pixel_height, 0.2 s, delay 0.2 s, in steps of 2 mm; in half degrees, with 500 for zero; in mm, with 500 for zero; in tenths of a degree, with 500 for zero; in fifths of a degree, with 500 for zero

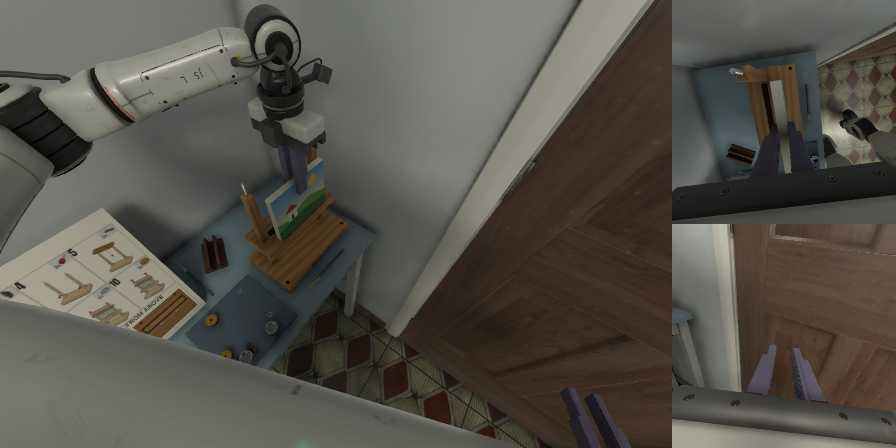R 413 519 23, 25 29 93, 97 0 -26, 26. L -82 375 390, 0 100 1, 80 0 -60, 14. Base. Head 14 53. Camera 1352, 0 80 61, 100 0 0

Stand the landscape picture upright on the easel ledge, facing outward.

R582400416500500500500 L284179484500500500486
